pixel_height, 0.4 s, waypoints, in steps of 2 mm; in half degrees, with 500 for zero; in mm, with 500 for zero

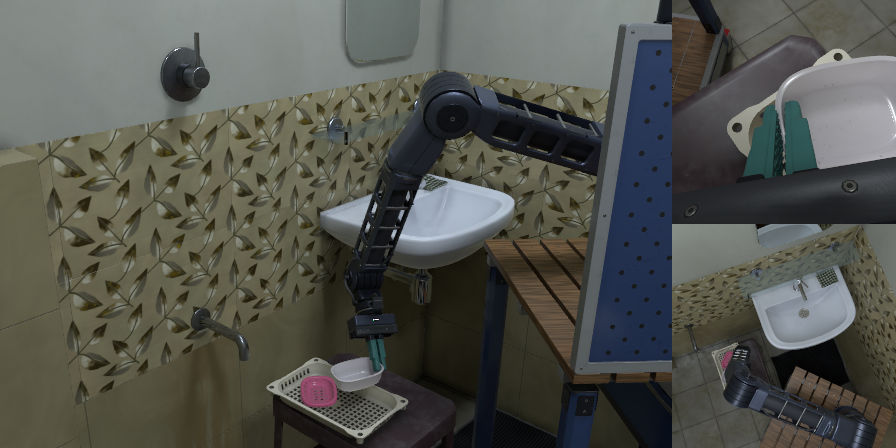R 109 899 1424, 16 73 -66, -91 -15 -38, 5. Camera 1501, 0 35 94, 100 -1 0

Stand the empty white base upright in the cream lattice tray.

R379378283500492500501
